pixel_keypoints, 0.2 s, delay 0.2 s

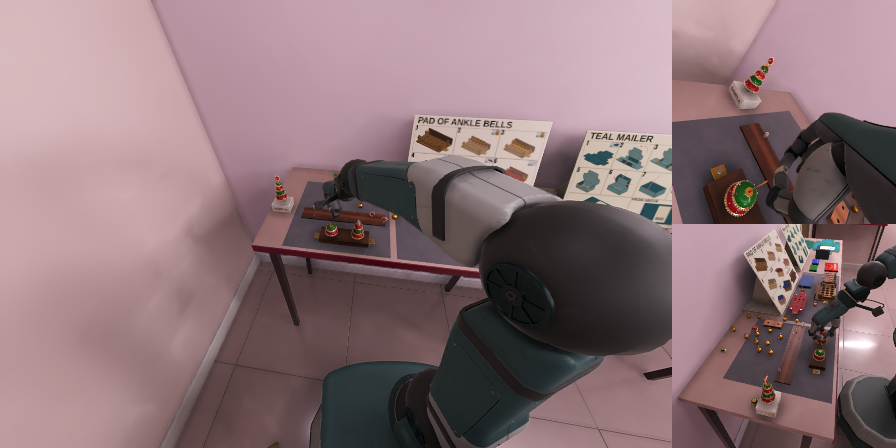R -13 -41 689, -3 65 76, -33 -72 60, 0, tips 18 35 106, 19 56 108, 6 44 67. Base. Camera 579, 0 -70 -71

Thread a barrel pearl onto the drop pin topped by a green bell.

R495437504497487499494478507t501502499i501498499m500500501
